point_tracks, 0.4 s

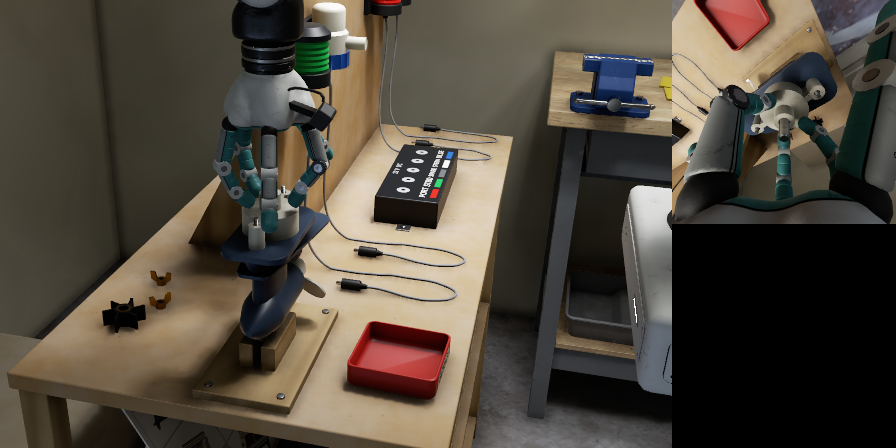R -77 -37 990, -2 91 42, -97 -12 22, 41, tips 0 -29 146, 113 -37 129, 16 22 146, -17 24 146, -112 -36 129. Base. Camera 606, 2 -91 -42
0: (268.3, 92.8, 0.940)
1: (294.8, 194.8, 0.983)
2: (245.7, 189.0, 0.997)
3: (0.000, -0.029, 0.146)
4: (0.113, -0.037, 0.129)
5: (0.016, 0.022, 0.146)
6: (-0.017, 0.024, 0.146)
7: (-0.112, -0.036, 0.129)
base: (0.000, 0.000, 0.000)

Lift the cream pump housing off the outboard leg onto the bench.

0: (268.8, 94.9, 0.941)
1: (290.5, 196.1, 0.985)
2: (250.5, 191.4, 0.996)
3: (0.000, -0.022, 0.146)
5: (0.013, 0.018, 0.146)
6: (-0.014, 0.019, 0.146)
7: (-0.113, -0.036, 0.129)
